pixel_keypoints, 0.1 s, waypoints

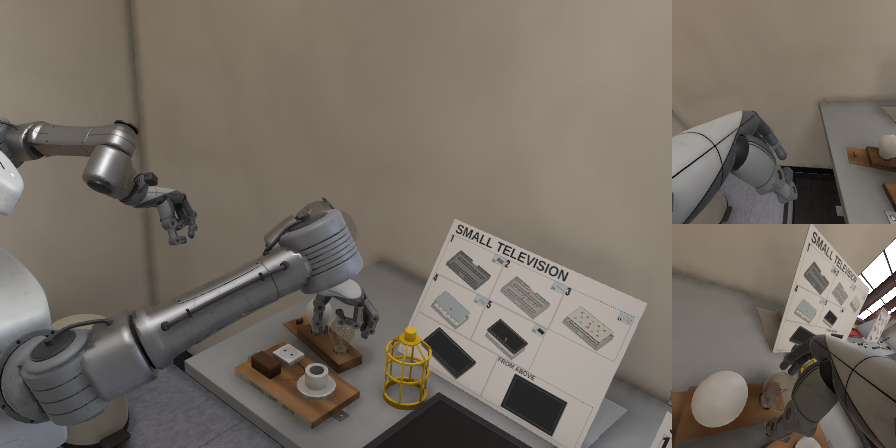R 12 210 1607, -4 88 46, 100 2 3, 74, tips 11 5 134, 26 95 135, 7 96 136, -11 44 71. L -313 32 1686, 39 88 26, -35 40 -85, 5, tips 17 -35 122, 19 -66 124, 7 -47 80, -11 -43 71. Camera 1010, 4 -89 -46

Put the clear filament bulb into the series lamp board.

R507577500484652500526654500t501505500i500495500m500495500r500500500 L327445500349524502354518498t500499500i500501499m500500500r500499500
